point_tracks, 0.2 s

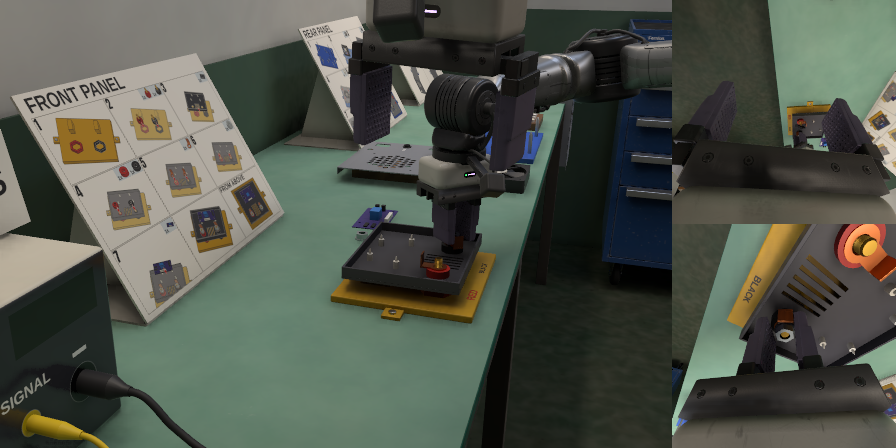R 162 9 993, 0 94 34, -90 15 -41, 23. L 71 -63 511, -1 92 39, -84 -22 50, 94. Camera 410, 0 -94 -34
0: (458.5, 143.6, 0.952)
1: (466.5, 226.8, 1.002)
2: (440.2, 231.7, 0.984)
10: (447.9, -48.3, 0.464)
11: (366.3, 121.3, 0.539)
12: (513.6, 147.3, 0.482)

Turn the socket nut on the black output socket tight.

0: (458.4, 143.5, 0.952)
1: (462.2, 227.6, 0.999)
2: (444.5, 230.8, 0.987)
10: (447.9, -48.4, 0.464)
11: (366.2, 121.2, 0.539)
12: (513.5, 147.1, 0.482)
